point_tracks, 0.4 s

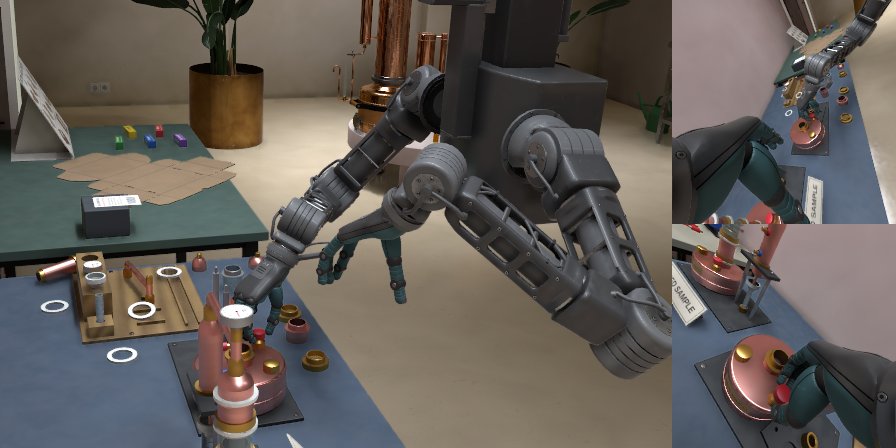R -144 203 1591, -5 93 36, -75 20 -63, 29, tips 15 25 124, 23 69 125, 6 69 125, -10 40 66. L 45 90 1259, -5 93 35, 81 24 -53, 96, tips 15 12 123, 21 -106 124, 4 -106 125, -13 -107 122. Base. Camera 851, 5 -94 -35
0: (259.7, 272.8, 1.548)
1: (268.8, 327.6, 1.606)
2: (247.7, 334.9, 1.575)
3: (0.015, 0.025, 0.124)
4: (0.023, 0.069, 0.125)
5: (0.006, 0.069, 0.125)
6: (-0.010, 0.040, 0.066)
10: (370.8, 207.3, 1.217)
11: (398.8, 294.7, 1.228)
12: (333.6, 272.6, 1.290)
13: (0.015, 0.012, 0.123)
14: (0.021, -0.106, 0.124)
15: (0.004, -0.106, 0.125)
16: (-0.013, -0.107, 0.122)
base: (0.000, 0.000, 0.000)

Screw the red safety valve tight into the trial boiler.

0: (258.8, 272.0, 1.549)
1: (258.8, 324.7, 1.614)
2: (256.6, 336.9, 1.568)
6: (-0.010, 0.040, 0.065)
10: (370.7, 207.0, 1.216)
11: (398.8, 294.5, 1.228)
12: (333.5, 272.5, 1.289)
